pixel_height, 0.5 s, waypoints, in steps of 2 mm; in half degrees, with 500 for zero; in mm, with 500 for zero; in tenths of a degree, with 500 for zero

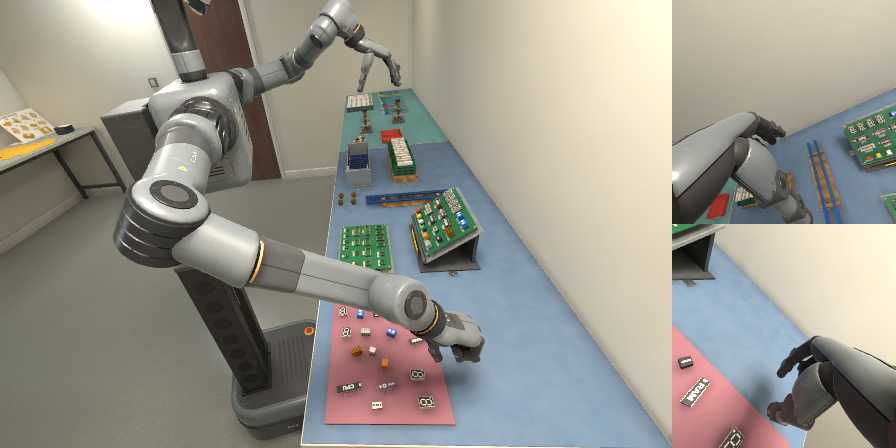R 158 569 354, 1 100 -2, 99 -1 11, 22, tips 17 20 124, 26 72 125, 6 44 75, -13 40 67. L 110 187 1020, 0 100 0, -98 0 -22, 96, tips 17 13 122, 29 -106 123, 6 -107 125, -18 -107 121. Base. Camera 1509, -7 56 83, 99 12 0

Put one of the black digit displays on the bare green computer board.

R428380475503497501501t500500500i500500500m500500501r500500500 L378084661 B500500500
